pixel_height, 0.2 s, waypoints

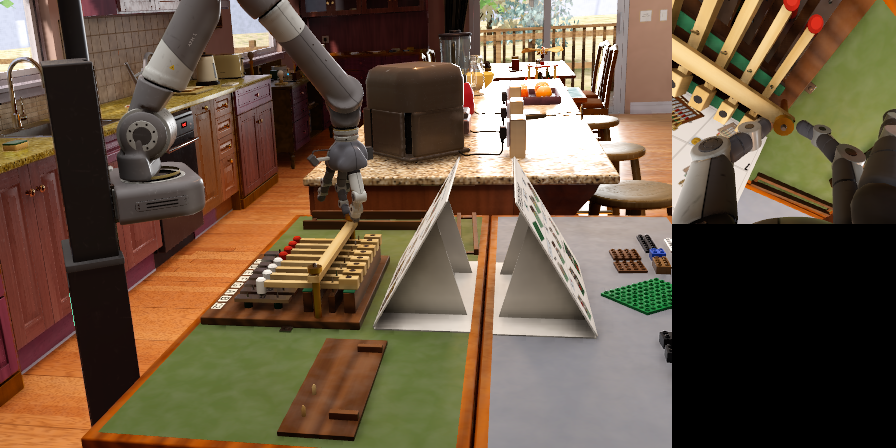R 8 486 1820, 0 100 0, -36 0 93, 34, tips 0 -30 176, 30 125 157, 0 27 178, -30 124 157. Base. Camera 627, -2 27 96, 100 6 0

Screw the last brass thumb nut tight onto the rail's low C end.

R349210140500448500501t500500500i500499500m500500500r500500500 B500500500
